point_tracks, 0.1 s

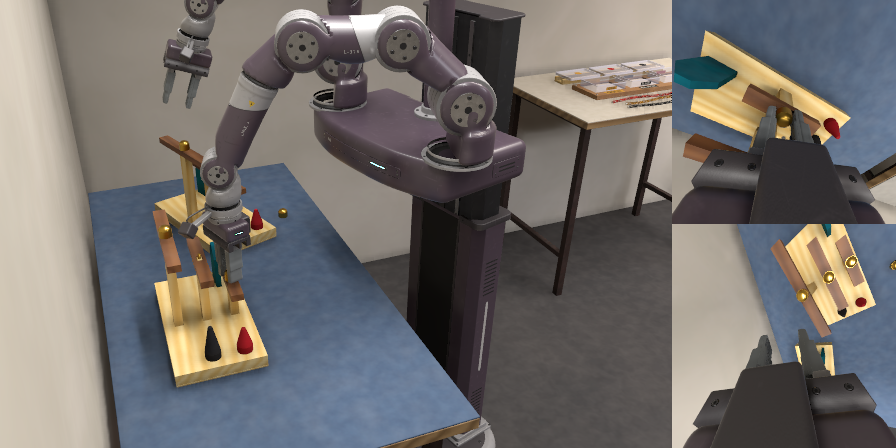R -354 -280 1521, -33 83 46, 91 16 38, 40. L -208 93 1338, 1 88 48, 64 36 -68, 24. Base. Camera 845, -1 -88 -48
0: (189.2, 47.3, 1.466)
1: (163.0, 94.8, 1.510)
2: (189.8, 101.0, 1.532)
10: (223.6, 216.6, 1.281)
11: (235.2, 275.0, 1.323)
12: (223.3, 265.9, 1.353)
base: (0.000, 0.000, 0.000)

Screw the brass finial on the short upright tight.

0: (189.1, 47.3, 1.466)
1: (162.9, 94.8, 1.510)
2: (189.8, 101.0, 1.532)
10: (223.6, 216.4, 1.281)
11: (238.7, 274.8, 1.324)
12: (219.9, 265.7, 1.354)
